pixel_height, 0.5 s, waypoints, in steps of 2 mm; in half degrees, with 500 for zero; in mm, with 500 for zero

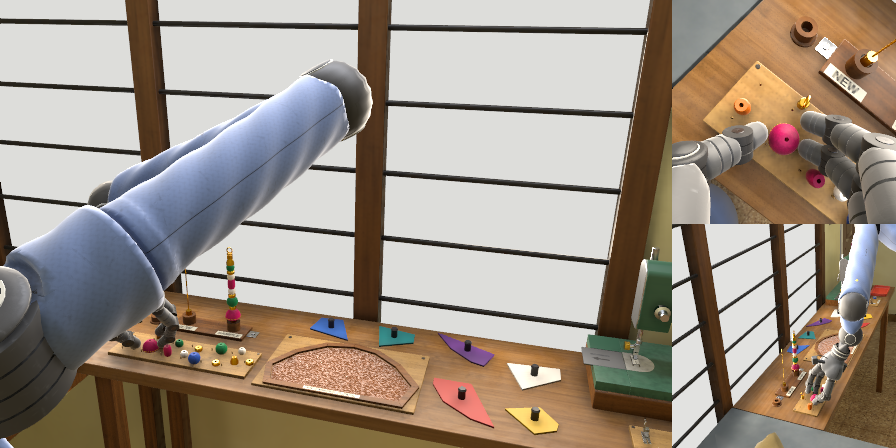R -389 659 1137, -2 89 45, 94 -13 30, 30, tips 0 -27 176, 15 25 178, -15 26 178. Camera 1493, 0 33 94, 100 -1 0

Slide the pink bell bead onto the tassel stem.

R147337416501499498476t500507500i500493499m500493499
